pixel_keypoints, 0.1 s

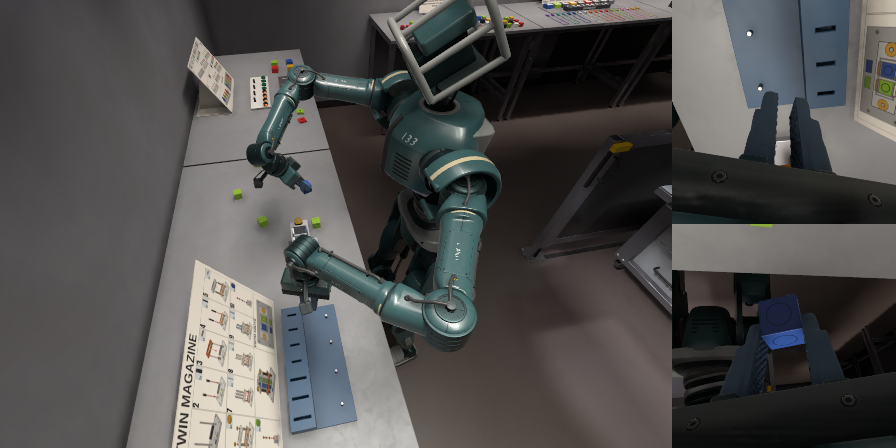R -105 -130 1076, 50 31 81, -54 -62 57, 29. L -65 203 825, 2 69 73, -99 -11 12, 12. Base. Camera 919, -1 -67 -74

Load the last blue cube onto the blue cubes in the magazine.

R439434463467465463463454460 L469578500467617500479620500 B500500500
